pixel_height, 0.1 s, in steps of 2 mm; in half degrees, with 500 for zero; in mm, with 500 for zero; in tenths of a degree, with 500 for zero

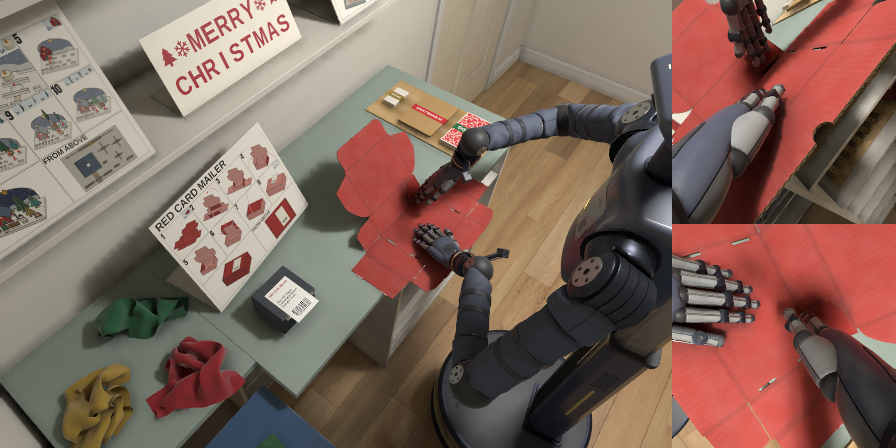R 341 1118 945, 41 91 -10, -88 42 23, 31, tips 56 104 74, 27 144 97, 4 155 100, -18 145 97, -40 124 85. L 298 1210 802, -11 97 23, 41 25 -88, 30, tips 55 -104 74, 27 -144 97, 4 -154 102, -17 -145 98, -39 -120 89. Base. Camera 2033, 0 79 61, 100 0 0

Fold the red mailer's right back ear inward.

R452199457500501500501t500500500i500500500m501501498r500500500l500500501 L438260408495499497485t501500500i500501501m498514513r501501501l500497496 B500500500
